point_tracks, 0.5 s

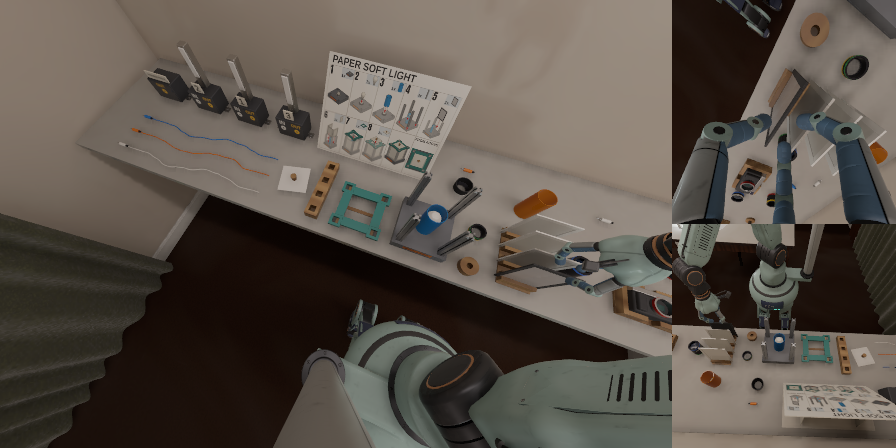R 540 104 509, 0 37 93, 36 -87 34, 34, tips 0 -25 147, 22 12 147, -22 13 146. Base. Camera 702, 0 -36 -93
0: (638.8, 257.0, 0.398)
1: (572.4, 280.3, 0.500)
2: (572.3, 258.0, 0.518)
3: (0.000, -0.025, 0.147)
4: (0.022, 0.012, 0.147)
5: (-0.022, 0.013, 0.146)
base: (0.000, 0.000, 0.000)

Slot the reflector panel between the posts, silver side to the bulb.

0: (626.1, 258.3, 0.417)
1: (564.7, 278.4, 0.521)
2: (564.9, 260.9, 0.536)
3: (0.000, -0.020, 0.147)
4: (0.017, 0.009, 0.147)
5: (-0.018, 0.011, 0.146)
